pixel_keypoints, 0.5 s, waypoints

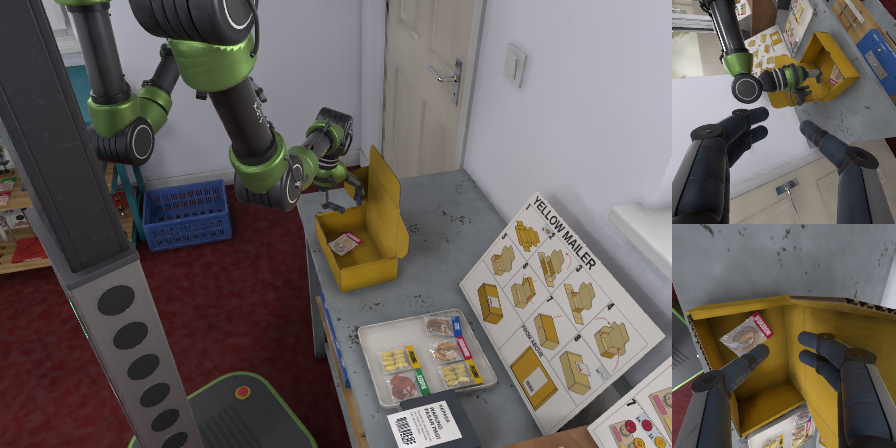R 33 -53 1407, 44 60 66, 84 -53 -8, 31, tips 0 -25 145, 12 23 146, -12 24 146. L -197 -289 1345, 81 58 -9, -26 49 83, 34, tips 0 26 145, 12 -25 147, -12 -25 147. Base. Camera 977, -3 -77 -63

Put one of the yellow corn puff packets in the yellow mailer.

R492449465500509465526484465t500484500i500516500m500516500 L382285500418337503422312498t500500500i500501500m500501499 B500500500
